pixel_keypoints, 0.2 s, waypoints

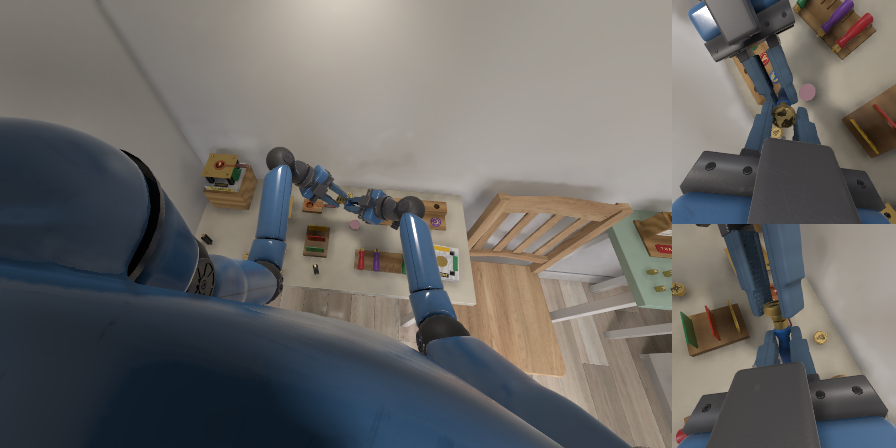R 47 -61 873, -66 -11 74, 36 -91 18, 18. L 10 -80 851, 70 39 60, -64 71 29, 29. Base. Camera 1644, 0 -47 -88

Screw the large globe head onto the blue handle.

R542474500512474501515466498 L473433499496471502509449497
